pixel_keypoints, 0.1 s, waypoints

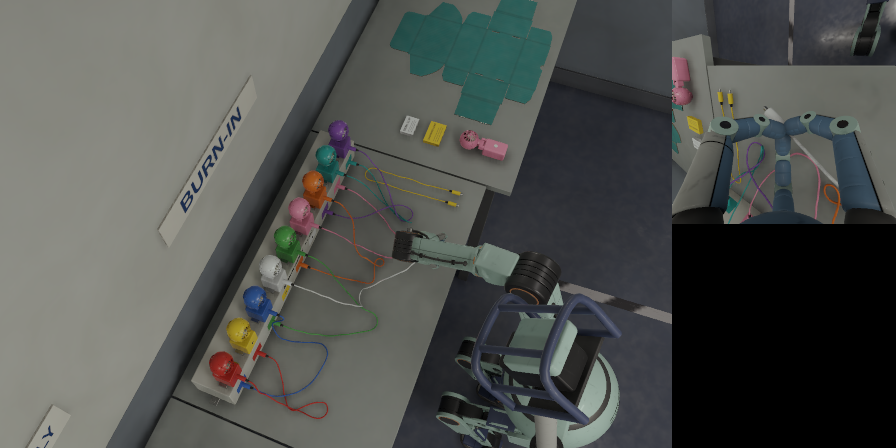R 290 72 1970, 42 6 91, -66 70 26, 1, tips 0 -7 130, 9 4 133, -9 4 133. Base. Camera 1868, -4 -47 -88

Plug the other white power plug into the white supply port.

R582539496592532499590537497t500503498i490496493m510496493 B500500500
